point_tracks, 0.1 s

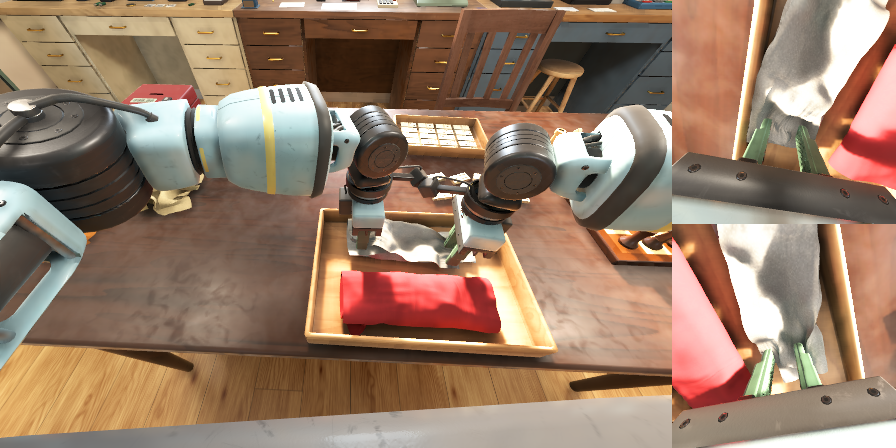R 219 52 471, -1 61 79, 19 -78 60, 28. L 50 21 493, 0 62 79, -2 79 -62, 34. Base. Head -3 52. Camera 425, 0 -62 -79
0: (481.5, 208.4, 0.376)
1: (452.5, 261.4, 0.457)
2: (450.1, 240.0, 0.485)
10: (366.4, 189.6, 0.399)
11: (360.9, 245.1, 0.477)
12: (359.8, 222.9, 0.510)
base: (0.000, 0.000, 0.000)
head: (-0.052, 0.908)

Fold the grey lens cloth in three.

0: (481.6, 209.1, 0.376)
1: (452.5, 260.5, 0.459)
2: (450.4, 241.8, 0.484)
10: (366.3, 190.1, 0.400)
11: (360.8, 243.8, 0.480)
12: (359.8, 224.5, 0.508)
